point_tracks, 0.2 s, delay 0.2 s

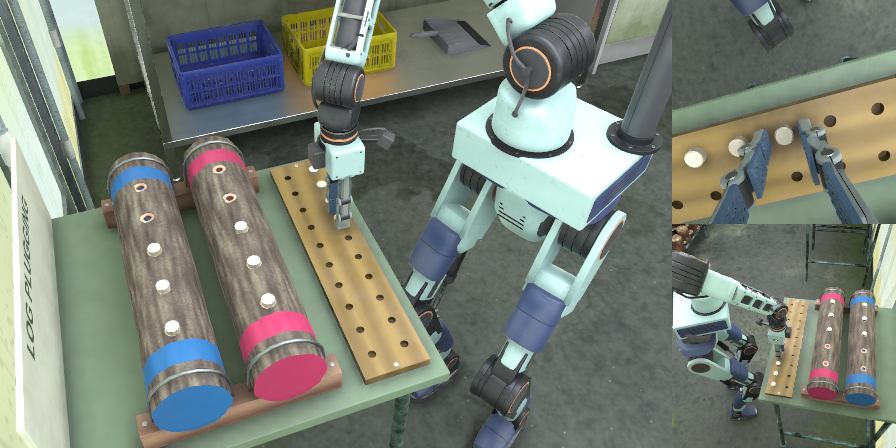R 5 -24 1218, 0 70 71, 34 67 -66, 32. Base. Camera 887, 0 -70 -71
0: (337.9, 161.3, 1.133)
1: (332.9, 201.4, 1.236)
2: (342.4, 219.6, 1.201)
base: (0.000, 0.000, 0.000)

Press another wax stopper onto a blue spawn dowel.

0: (337.9, 160.9, 1.132)
1: (335.8, 206.5, 1.225)
2: (339.5, 213.5, 1.211)
